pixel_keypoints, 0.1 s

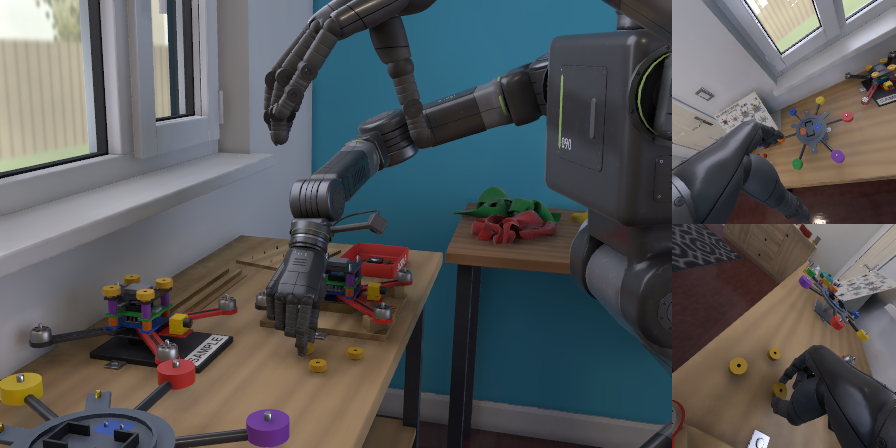R -45 177 1052, -1 97 24, -27 22 -94, 10, tips 15 29 124, 15 65 126, 6 44 74, -10 40 66, -22 39 60. L 12 -81 592, -1 97 23, 100 0 8, 96, tips 15 12 123, 21 -106 124, 4 -106 125, -13 -107 122, -28 -104 102. Camera 1194, 2 -97 -23

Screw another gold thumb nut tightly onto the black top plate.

R469560500471671496467678505t501509497i501492497m500500498r500500498l501501498 L516137500581356500445354500
